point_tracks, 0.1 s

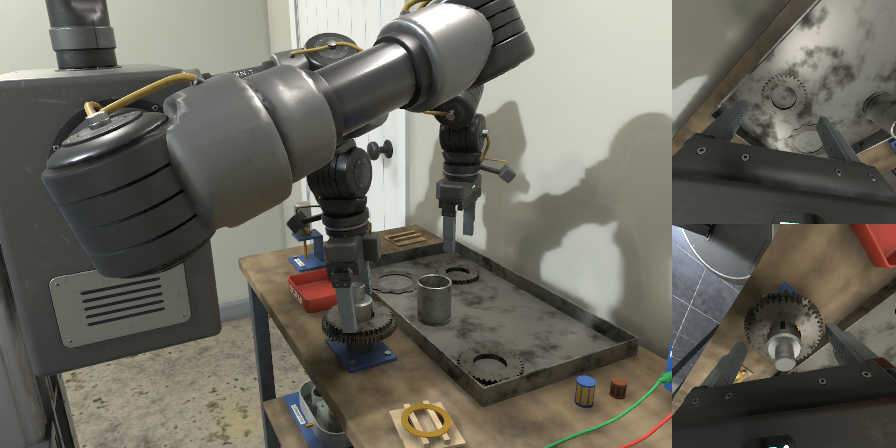R 33 124 825, 13 95 30, 23 -32 92, 110. L 245 26 1068, 4 95 32, -53 29 -79, 96. Base. Camera 465, -5 -95 -32
0: (346.5, 230.4, 0.789)
1: (347.5, 324.8, 0.765)
2: (364.1, 285.8, 0.884)
10: (460.2, 177.5, 1.030)
11: (447.5, 245.7, 1.022)
12: (468.0, 227.5, 1.114)
base: (0.000, 0.000, 0.000)

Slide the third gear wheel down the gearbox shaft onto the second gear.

0: (349.0, 206.7, 0.775)
1: (350.9, 300.4, 0.756)
2: (366.2, 266.8, 0.866)
10: (460.0, 177.3, 1.029)
11: (447.3, 245.5, 1.021)
12: (467.8, 227.3, 1.114)
